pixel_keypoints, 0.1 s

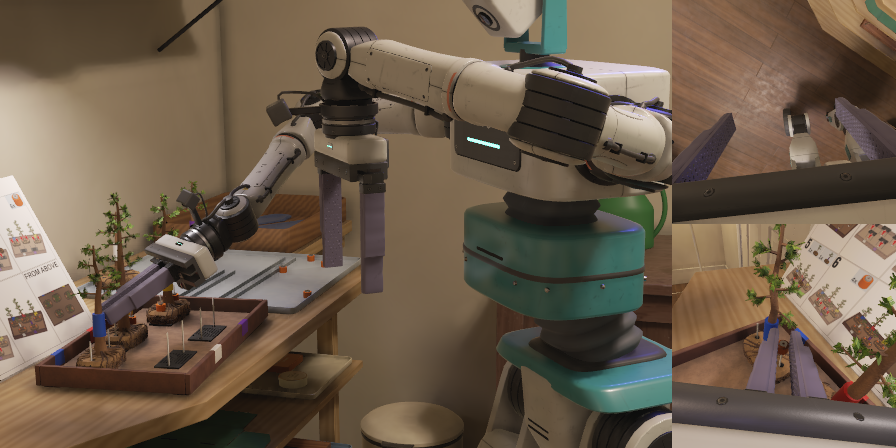R -344 134 1701, -71 55 -45, -61 -15 78, 14. L 19 55 1357, 2 98 20, -33 -18 93, 128. Base. Camera 559, -2 -98 -20

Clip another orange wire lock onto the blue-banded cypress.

R335570501277639505271635498 L513420500 B500500500
